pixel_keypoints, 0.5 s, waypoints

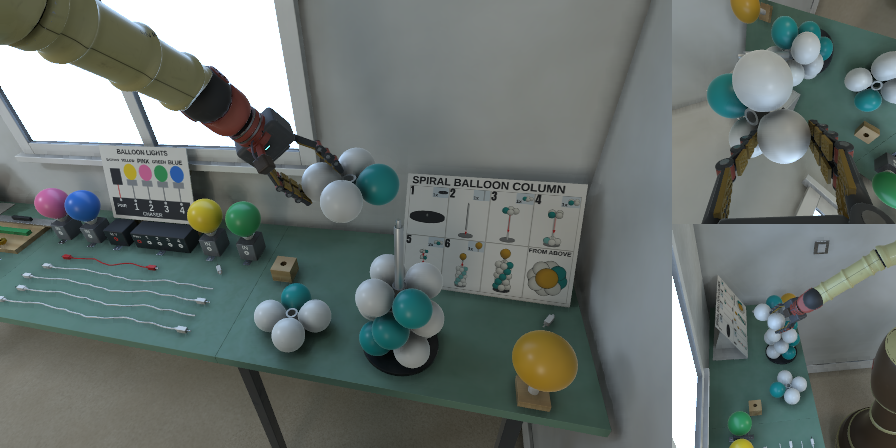R -34 -87 806, 60 39 70, -75 58 32, 78. Camera 822, -10 -79 -60

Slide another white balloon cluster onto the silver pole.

R495356380556400378515441387
